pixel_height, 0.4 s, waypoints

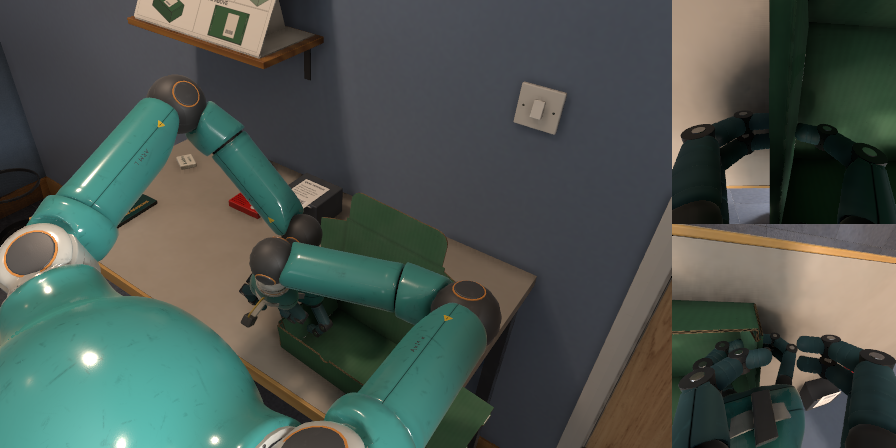R -99 786 762, -6 90 44, -86 -27 43, 24, tips 0 -20 129, 12 20 131, -12 20 130. L -46 854 778, 0 100 -1, 77 -1 -64, 17, tips 0 19 130, 12 -15 129, -12 -15 129. Base. Camera 871, 1 61 79, 100 -2 0

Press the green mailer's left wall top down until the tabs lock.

R275311077500500500502t500498501i500500500m500501500 L303326018500500500485t500484490i500510495m500510495 B500500500
